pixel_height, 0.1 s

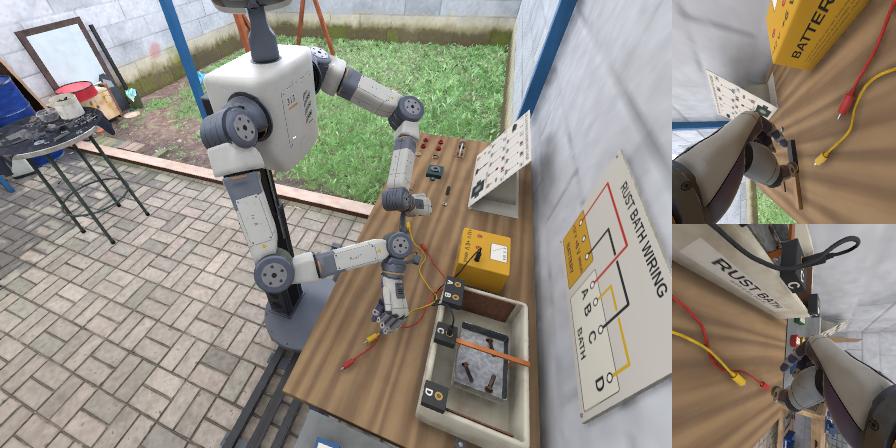R 75 788 420, -55 80 -24, 44 4 -89, 14, tips 15 26 124, 15 67 126, 6 43 74, -10 40 66, -22 39 59. L 252 795 860, -3 80 60, -100 -1 -4, 14, tips 15 -26 124, 15 -67 125, 6 -43 74, -10 -40 66, -22 -39 59. Base. Camera 891, -4 69 72, 100 5 0

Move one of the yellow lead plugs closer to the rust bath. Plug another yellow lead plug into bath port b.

R375324088492503511501t500499501i500500500m500500500r500500499l501500500 L411212087513499500501t500500500i500500501m500500500r500500500l500499500 B500500500
